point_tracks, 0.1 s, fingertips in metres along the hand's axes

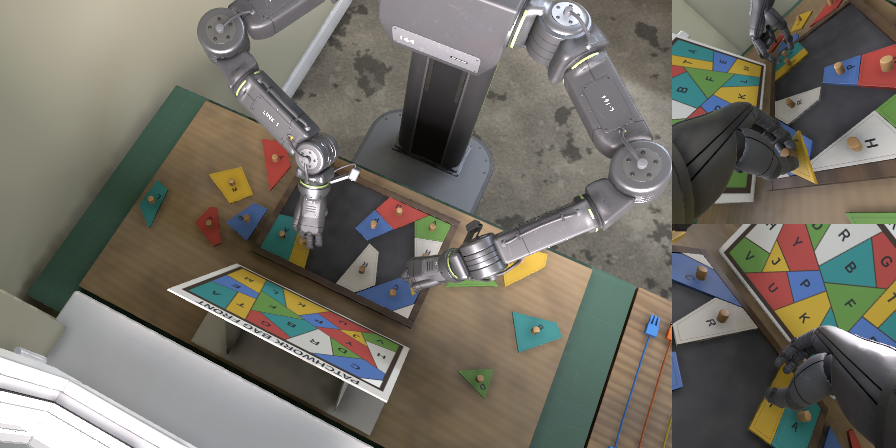R -39 19 1294, 2 38 92, -19 91 -37, 26, tips 13 20 105, 20 59 105, 5 59 106, -8 34 56, -18 33 50. L 174 111 1246, 3 39 92, 100 5 -6, 7, tips 12 -29 105, 20 -48 105, 6 -51 105, -9 -31 53, -18 -34 46. Base. Camera 1280, -1 -38 -92
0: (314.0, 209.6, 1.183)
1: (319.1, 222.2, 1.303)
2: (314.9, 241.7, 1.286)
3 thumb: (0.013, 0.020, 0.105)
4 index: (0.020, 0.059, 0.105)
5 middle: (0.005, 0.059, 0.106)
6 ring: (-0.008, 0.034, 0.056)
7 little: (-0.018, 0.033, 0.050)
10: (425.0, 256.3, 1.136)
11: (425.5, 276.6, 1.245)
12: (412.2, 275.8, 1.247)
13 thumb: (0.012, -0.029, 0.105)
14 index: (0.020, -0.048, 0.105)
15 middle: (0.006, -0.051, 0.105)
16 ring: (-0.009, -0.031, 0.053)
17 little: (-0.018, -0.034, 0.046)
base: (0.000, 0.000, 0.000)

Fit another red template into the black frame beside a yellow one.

0: (273.2, 203.2, 1.190)
1: (281.7, 216.4, 1.309)
2: (276.6, 235.8, 1.292)
4 index: (0.020, 0.058, 0.105)
5 middle: (0.005, 0.059, 0.105)
6 ring: (-0.008, 0.033, 0.055)
10: (420.5, 235.1, 1.152)
11: (418.0, 258.4, 1.261)
12: (409.9, 253.4, 1.265)
13 thumb: (0.013, -0.035, 0.103)
14 index: (0.019, -0.045, 0.104)
15 middle: (0.005, -0.047, 0.103)
17 little: (-0.017, -0.034, 0.046)
